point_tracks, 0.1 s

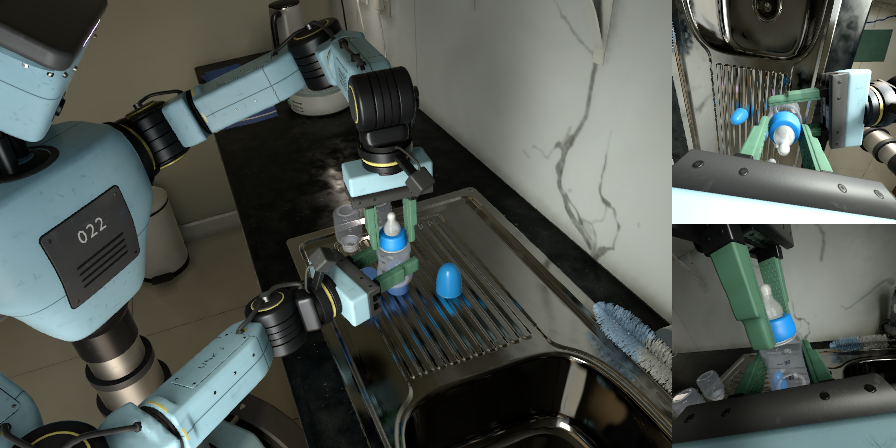R 92 48 801, 83 -40 38, 54 44 -72, 45. L 81 16 775, 13 81 58, -97 22 -10, 41. Camera 1536, -12 -80 -58
0: (329.8, 292.3, 0.755)
1: (384.0, 245.3, 0.825)
2: (411.6, 266.6, 0.778)
10: (385.2, 161.5, 0.705)
11: (370.6, 239.3, 0.772)
12: (411.7, 229.8, 0.778)

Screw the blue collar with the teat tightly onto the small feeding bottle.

0: (329.9, 292.3, 0.755)
1: (386.1, 246.9, 0.821)
2: (409.4, 264.8, 0.782)
10: (385.2, 161.3, 0.706)
11: (371.8, 234.4, 0.780)
12: (410.5, 234.3, 0.769)
